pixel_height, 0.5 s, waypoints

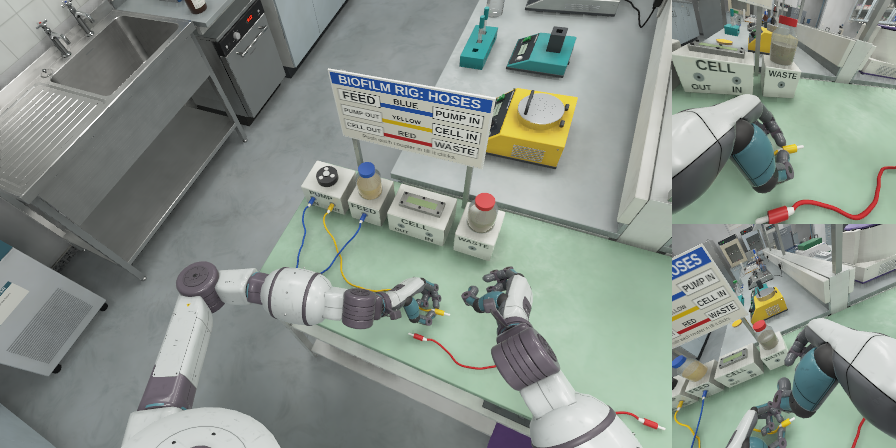R 162 905 375, -51 66 55, 81 14 57, 12, tips 24 35 133, 26 81 135, 9 54 93. L 76 1124 397, 61 74 -29, -40 -3 -92, 0, tips 25 -41 133, 28 -70 135, 9 -54 89. Base. Camera 1153, -15 83 53, 98 18 0

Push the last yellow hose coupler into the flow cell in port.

R477284246500500501501t500499500i499501500m500500499 L431292058486463497499t501487494i502512493m500500492 B499499500
